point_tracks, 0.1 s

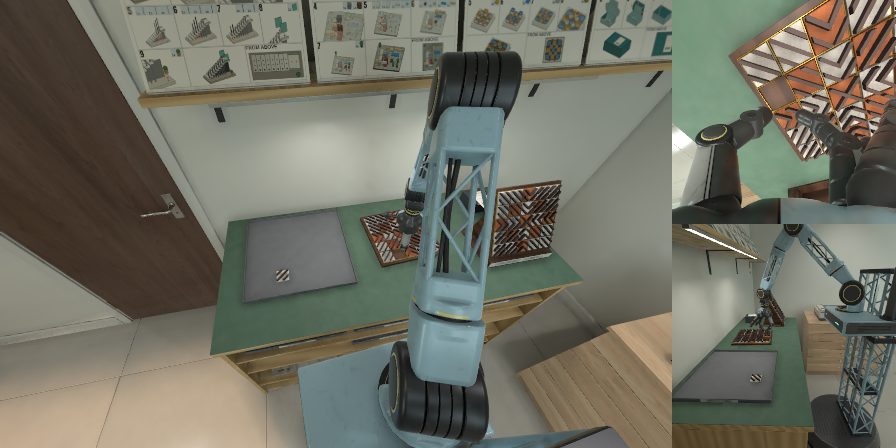R 289 73 1055, 2 68 73, 28 -71 65, 31, tips 0 -28 176, 30 125 157, 0 26 178, -30 121 161. Base. Head -14 47. Camera 920, 0 -68 -73
0: (408.4, 220.8, 0.967)
1: (402.1, 244.7, 1.039)
2: (403.4, 235.8, 1.072)
3: (0.000, -0.028, 0.176)
4: (0.030, 0.125, 0.157)
5: (0.000, 0.026, 0.178)
6: (-0.030, 0.121, 0.161)
base: (0.000, 0.000, 0.000)
head: (-0.247, 0.821)

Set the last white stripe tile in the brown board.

0: (394.1, 223.3, 0.958)
1: (389.6, 247.3, 1.029)
2: (389.6, 237.9, 1.063)
4: (0.030, 0.125, 0.156)
5: (0.000, 0.027, 0.178)
6: (-0.030, 0.125, 0.157)
